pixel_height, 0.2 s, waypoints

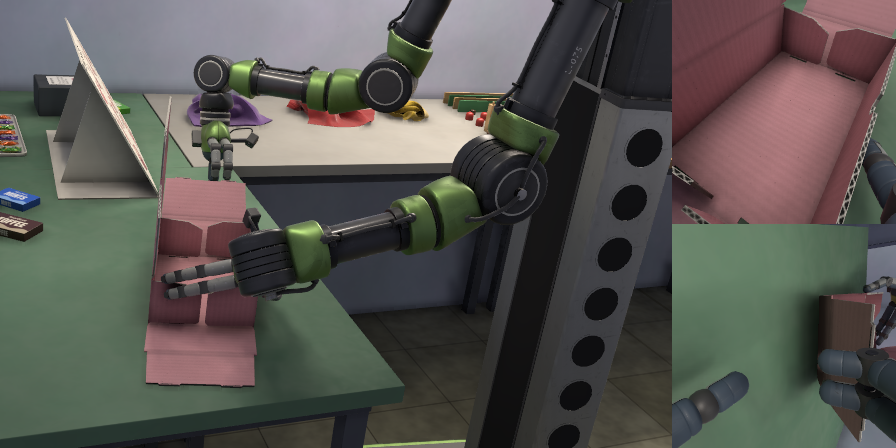R -150 592 1527, 20 57 -79, 14 -82 -56, 45, tips 0 -32 129, 12 30 130, -12 30 130. L -92 593 1163, -51 54 67, 81 3 59, 126, tips 0 64 148, 12 -101 129, -12 -100 130. Base. Camera 650, 5 38 92, 99 -13 0

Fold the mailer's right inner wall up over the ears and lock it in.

R218188058500500500499t500500500i500500500m500500500 L227278054502500497500t500493502i500499500m500499500 B500500500
